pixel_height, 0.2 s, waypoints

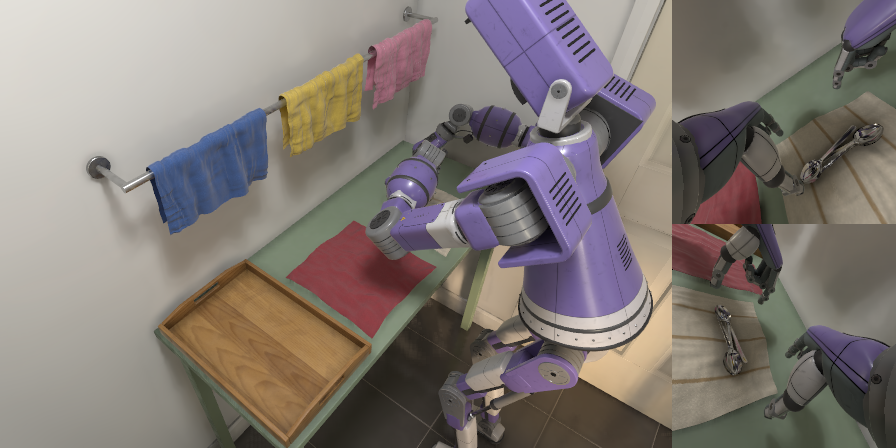R 270 912 1244, -1 100 0, -99 -1 -15, 55, tips 15 0 125, 15 98 126, 6 44 74, -10 41 65. L 184 902 1085, 13 99 -5, 76 -14 -63, 53, tips 15 0 125, 15 -92 126, 6 -44 74, -10 -41 66. Base. Camera 972, -1 68 74, 100 2 0

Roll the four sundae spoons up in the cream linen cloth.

R422172058500501499486t500510500i500489500m500500500r500500499 L399200068501512502486t500489500i500511500m500500500r500500500
